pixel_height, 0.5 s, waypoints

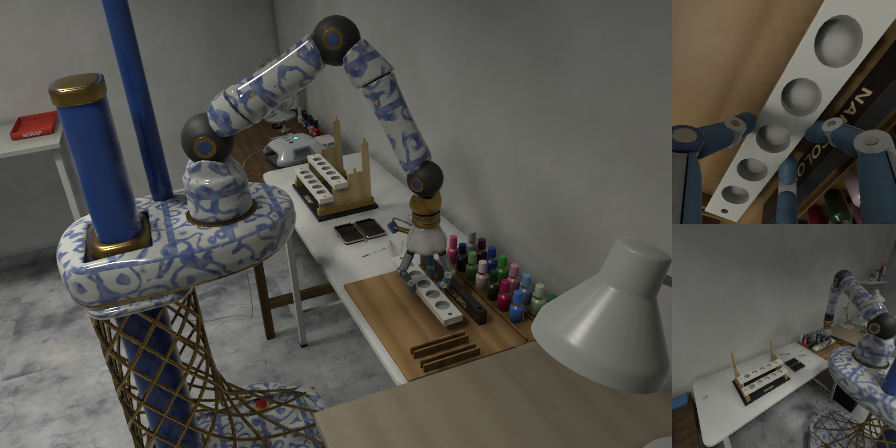R 141 733 1099, 1 100 0, 95 -1 32, 43, tips 0 -36 146, 21 17 144, -20 16 144. Base. Camera 778, -4 46 89, 100 9 0

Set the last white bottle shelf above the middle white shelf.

R406243083500500502485t500522493i494483495m505484495 B500500500
